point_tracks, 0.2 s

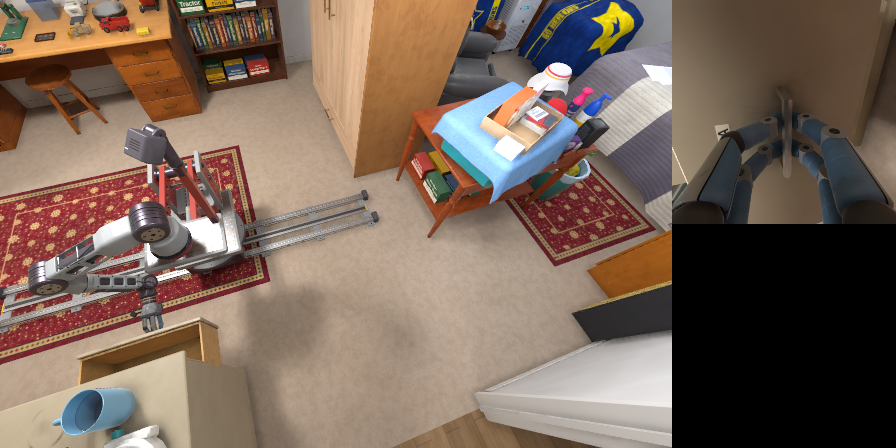R -873 532 1355, 31 93 -22, -12 27 96, 0, tips 18 -1 144, 18 5 147, -18 6 146, -18 -3 144. Base. Camera 1905, 2 -49 -87
0: (149.7, 308.8, 1.381)
1: (152.6, 333.8, 1.345)
2: (154.7, 333.3, 1.364)
3: (0.018, -0.001, 0.144)
4: (0.018, 0.005, 0.147)
5: (-0.018, 0.006, 0.146)
6: (-0.018, -0.003, 0.144)
base: (0.000, 0.000, 0.000)

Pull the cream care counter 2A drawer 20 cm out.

0: (149.8, 306.8, 1.386)
1: (152.7, 331.7, 1.350)
2: (154.8, 331.3, 1.370)
3: (0.018, 0.021, 0.129)
4: (0.018, -0.031, 0.120)
5: (-0.018, -0.030, 0.120)
6: (-0.018, 0.029, 0.122)
